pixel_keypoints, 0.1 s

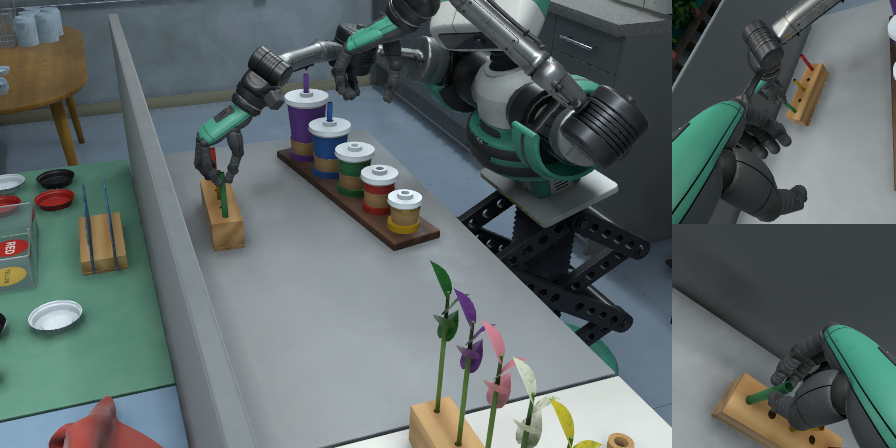R -211 -86 1360, 0 88 48, -95 15 -27, 5, tips 15 37 124, 21 56 125, 4 58 125, -12 56 122, -28 58 110. L 58 -217 1201, 0 88 47, 90 21 -39, 44, tips 15 -17 124, 21 -76 126, 4 -76 125, -12 -77 122, -28 -79 110. Base. Camera 1495, 0 -88 -48

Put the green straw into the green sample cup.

R380332496391422495381424496t500503499i500498500m500499500r500496500l500496500 L536192500551306501517298499t500501500i500500500m500500500r500500500l500500500 B500500500
